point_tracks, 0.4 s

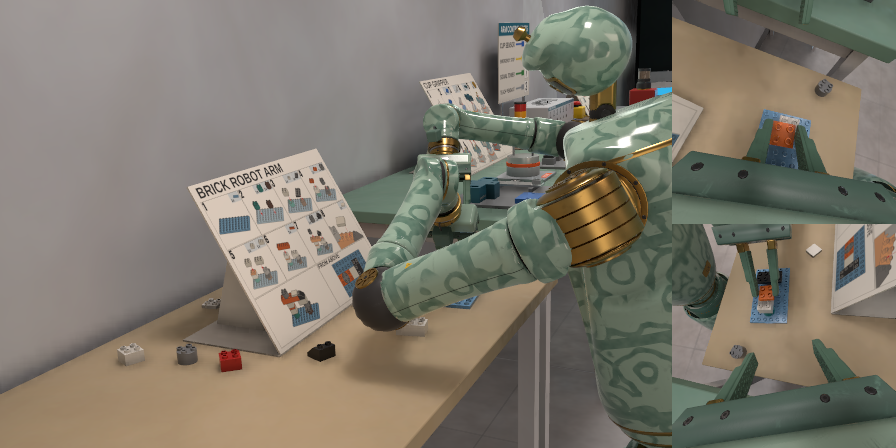R 227 -29 1577, -4 93 -36, -99 2 16, 77. L 226 53 1449, 27 60 75, 93 3 -36, 31. Base. Camera 1230, -5 -97 -23
0: (443.2, 157.2, 1.620)
1: (467.3, 208.7, 1.569)
2: (420.5, 209.6, 1.585)
10: (442.8, 212.0, 1.359)
11: (466.4, 251.1, 1.440)
12: (440.1, 249.9, 1.458)
base: (0.000, 0.000, 0.000)

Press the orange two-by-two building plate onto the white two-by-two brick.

0: (443.3, 157.2, 1.620)
1: (467.4, 208.7, 1.569)
2: (420.6, 209.6, 1.584)
10: (447.9, 212.4, 1.370)
11: (469.4, 251.3, 1.451)
12: (448.4, 250.2, 1.467)
